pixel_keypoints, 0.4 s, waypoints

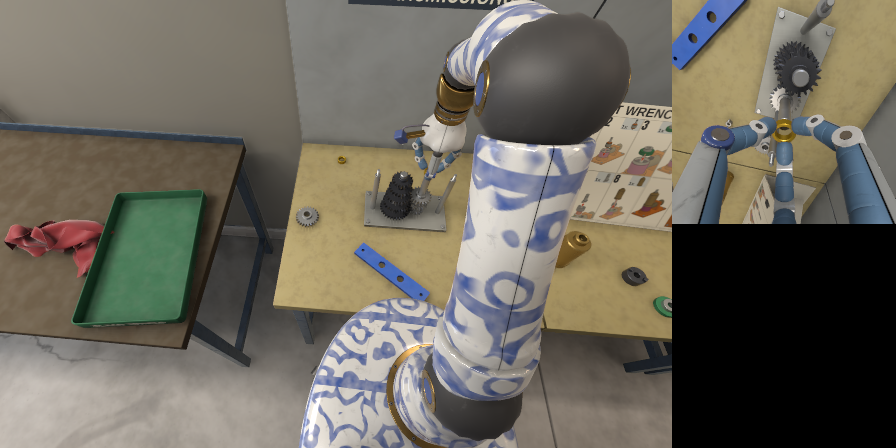R 214 -124 741, 1 52 85, 31 -81 49, 20, tips 0 -18 147, 16 9 146, -16 10 147. Base. Camera 1453, 0 -51 -86

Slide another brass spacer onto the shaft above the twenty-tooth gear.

R603369536590433535591422525t500507497i493496497m508494496 B500500500
